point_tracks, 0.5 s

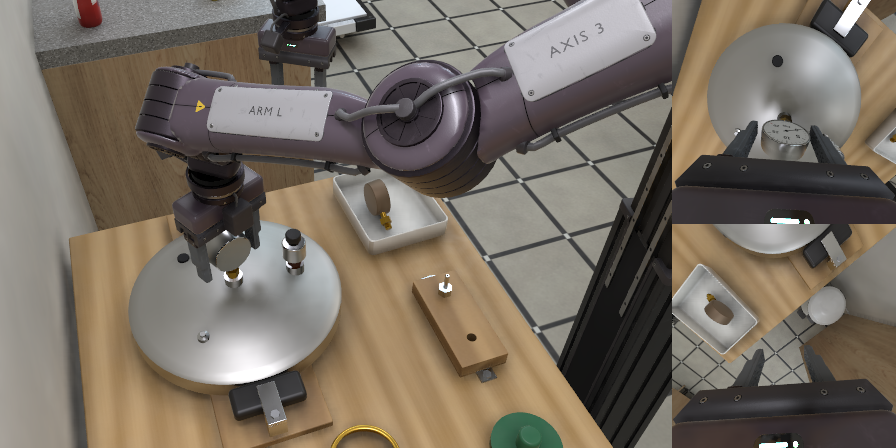R -59 -206 1078, 0 72 70, -97 -18 19, 56. L -145 42 902, 0 71 70, 69 -51 52, 74. Base. Camera 779, 0 -71 -70
0: (295.6, 28.4, 0.994)
1: (321.2, 99.9, 1.071)
2: (276.3, 92.9, 1.085)
10: (217.0, 188.2, 0.817)
11: (253.8, 236.2, 0.926)
12: (200.6, 273.1, 0.878)
base: (0.000, 0.000, 0.000)

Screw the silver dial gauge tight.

10: (216.7, 187.7, 0.818)
11: (220.0, 231.3, 0.933)
12: (236.0, 278.8, 0.870)
